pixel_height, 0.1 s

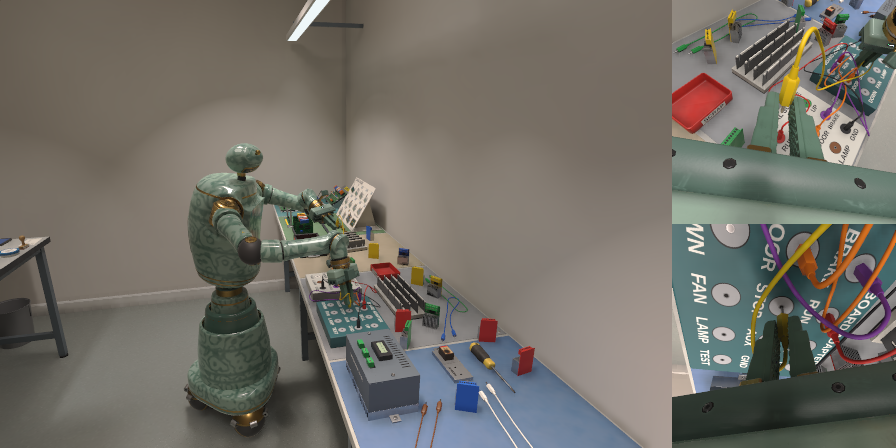R 40 650 1258, 21 95 -22, 73 0 69, 10. L -5 489 1632, 62 45 -65, -74 5 -67, 11. Base. Camera 730, 0 28 96, 100 1 0

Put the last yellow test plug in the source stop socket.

R348301075500500500490 L335225241500500500489 B500500500
